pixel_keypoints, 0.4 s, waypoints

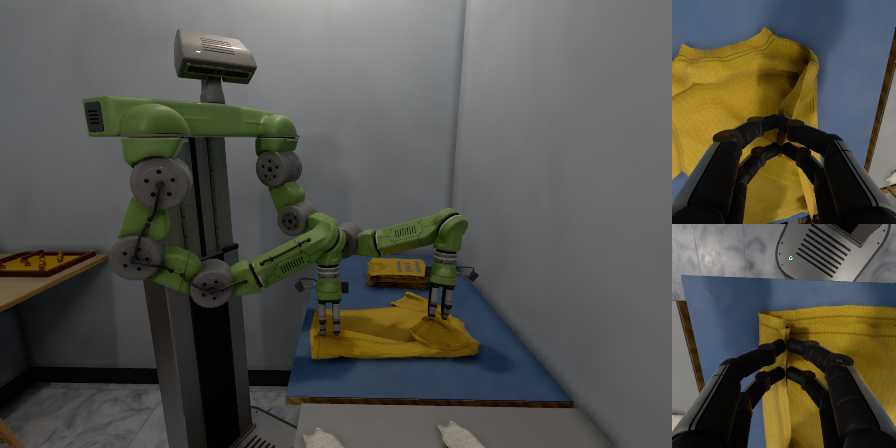R -18 289 924, 2 100 9, -4 -9 99, 0, tips 18 -4 146, 18 10 146, -18 9 147, -18 -6 147. L 284 253 944, -9 99 9, -20 7 -98, 0, tips 19 -3 143, 18 -11 146, -18 -10 147, -18 5 147. Base. Camera 563, -1 -97 -24

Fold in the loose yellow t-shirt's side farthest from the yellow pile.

R492595533493662523493656531t500543462i500444442m500444441r500554441 L602577545596639540597636538t500465467i500555445m500556442r500445437 B500500500
